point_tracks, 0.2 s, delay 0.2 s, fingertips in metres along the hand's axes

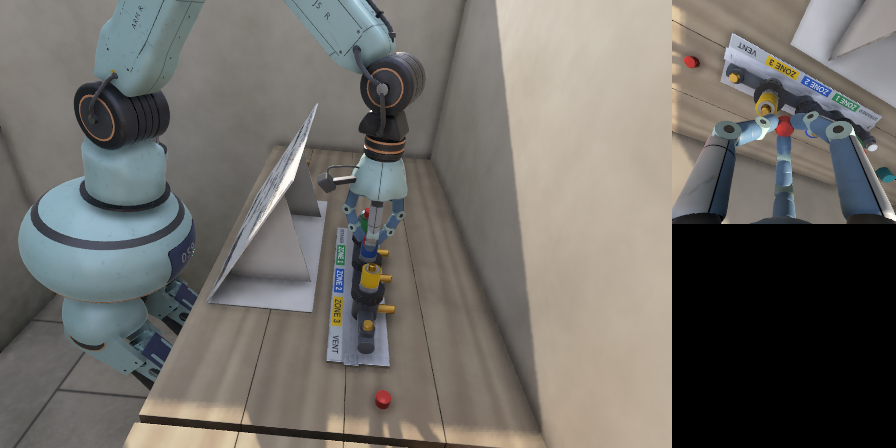R 58 23 660, -8 85 53, 10 -52 85, 17, tips 0 -16 146, 15 9 146, -14 8 146. Base. Camera 521, 8 -84 -53
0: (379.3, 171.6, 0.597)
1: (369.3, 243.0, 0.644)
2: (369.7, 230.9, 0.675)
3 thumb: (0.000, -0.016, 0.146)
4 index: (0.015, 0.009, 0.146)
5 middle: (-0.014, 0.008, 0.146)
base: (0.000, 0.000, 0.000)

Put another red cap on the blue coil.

0: (380.9, 164.0, 0.647)
1: (371.6, 228.3, 0.702)
2: (371.8, 221.9, 0.721)
3 thumb: (0.000, -0.009, 0.143)
4 index: (0.007, 0.003, 0.142)
5 middle: (-0.008, 0.004, 0.142)
